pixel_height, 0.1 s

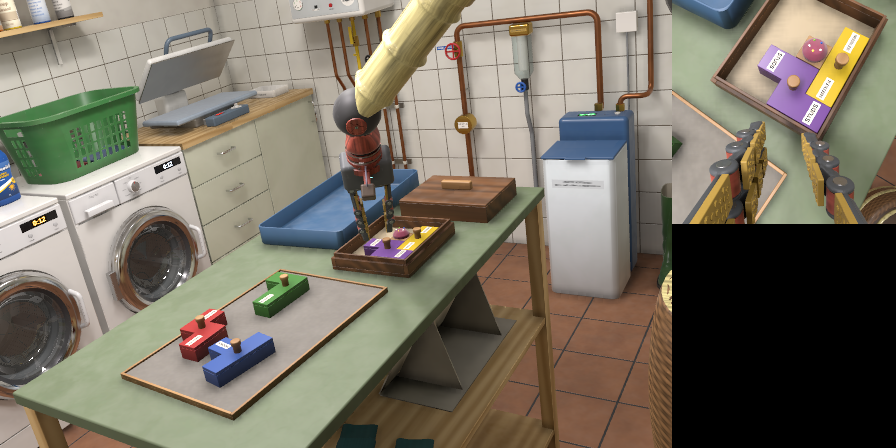R -6 494 1275, 0 90 43, 100 0 0, 34. Camera 629, -6 35 93, 98 17 0

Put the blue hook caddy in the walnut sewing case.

R355235135499498501500
